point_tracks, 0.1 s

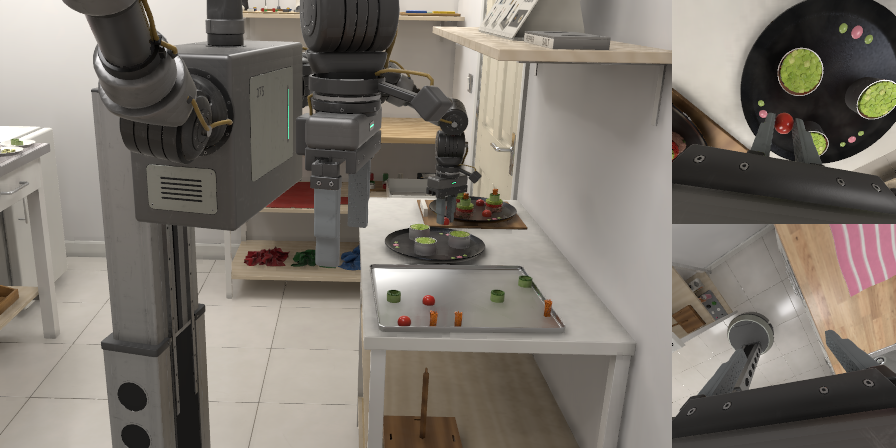R 8 8 693, -1 95 30, -25 29 -92, 110. L 301 -15 1950, -2 95 30, -81 16 -56, 25. Base. Camera 1521, 2 -95 -30
0: (345.3, 108.8, 0.656)
1: (357.9, 213.1, 0.753)
2: (325.3, 253.6, 0.633)
10: (446.9, 175.2, 1.914)
11: (438.1, 218.9, 1.937)
12: (450.1, 216.3, 1.963)
base: (0.000, 0.000, 0.000)

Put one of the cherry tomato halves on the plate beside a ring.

0: (346.2, 109.3, 0.656)
1: (358.6, 213.5, 0.753)
2: (326.2, 254.0, 0.633)
10: (446.0, 183.2, 1.922)
11: (437.0, 226.4, 1.947)
12: (449.4, 224.0, 1.970)
